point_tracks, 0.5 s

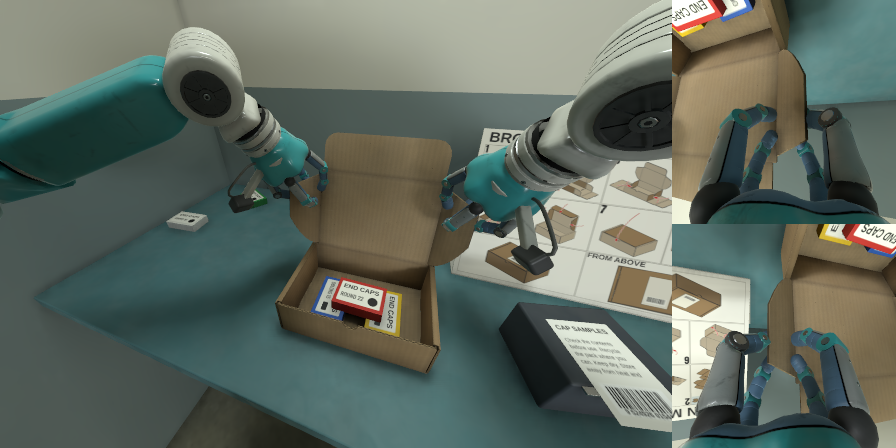R 185 -16 334, -3 32 95, -63 -74 23, 28, tips 0 -21 123, 20 0 123, 0 20 124, -20 0 123. L -47 -60 402, 39 41 83, -88 43 20, 27, tips 0 21 124, 20 0 123, 0 -20 124, -20 0 123. Base. Head 21 35. Camera 1141, 0 -82 -57
0: (526.9, 168.2, 0.220)
1: (471.9, 224.4, 0.328)
2: (447.4, 201.0, 0.339)
3: (0.000, -0.021, 0.123)
4: (0.020, 0.000, 0.123)
5: (0.000, 0.020, 0.124)
6: (-0.020, 0.000, 0.123)
10: (265.7, 143.0, 0.303)
11: (297.7, 195.9, 0.407)
12: (320.2, 183.7, 0.398)
13: (0.000, 0.021, 0.124)
14: (0.020, 0.000, 0.123)
15: (0.000, -0.020, 0.124)
16: (-0.020, 0.000, 0.123)
base: (0.000, 0.000, 0.000)
head: (0.361, 0.603)

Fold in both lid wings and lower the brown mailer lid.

0: (494.7, 165.4, 0.220)
1: (460.5, 223.2, 0.325)
2: (439.7, 201.3, 0.340)
3: (0.000, -0.017, 0.122)
4: (0.019, 0.000, 0.123)
5: (0.000, 0.019, 0.123)
10: (281.8, 145.3, 0.286)
11: (303.7, 198.0, 0.394)
12: (325.5, 185.4, 0.392)
13: (0.000, 0.018, 0.123)
15: (0.000, -0.020, 0.123)
head: (0.360, 0.604)
